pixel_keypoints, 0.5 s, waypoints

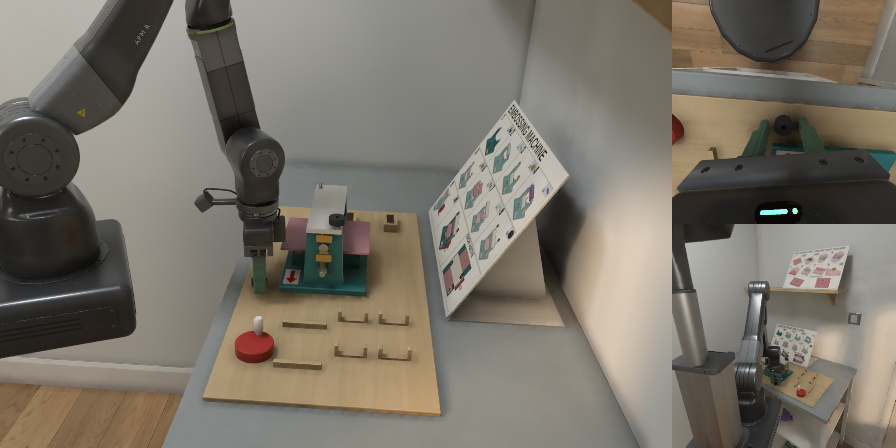R -132 94 1115, -2 90 44, -11 -44 89, 42. Base. Camera 600, 3 -90 -44

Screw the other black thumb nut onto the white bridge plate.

R422486500424586514423574485 B500500500
